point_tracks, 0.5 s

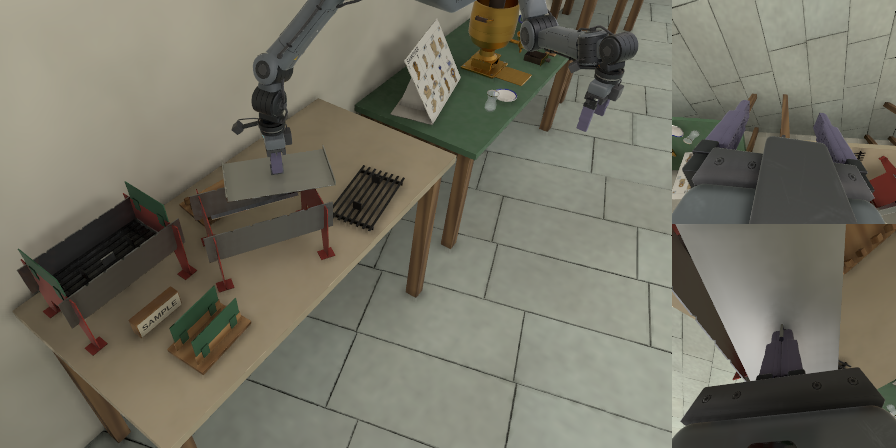R -160 -154 1477, 1 71 71, -22 -69 69, 4. L 710 -295 1518, 1 71 71, -69 52 -51, 94. Base. Camera 1937, -1 -71 -71
0: (271.7, 129.4, 1.392)
1: (276.4, 168.9, 1.469)
2: (275.1, 163.5, 1.485)
10: (605.3, 78.4, 1.433)
11: (581.1, 125.8, 1.489)
12: (599.5, 108.7, 1.547)
base: (0.000, 0.000, 0.000)

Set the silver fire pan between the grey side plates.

0: (252.7, 148.4, 1.351)
1: (258.7, 187.6, 1.429)
2: (256.5, 183.0, 1.442)
10: (605.1, 78.6, 1.433)
11: (580.9, 126.0, 1.488)
12: (599.3, 108.9, 1.546)
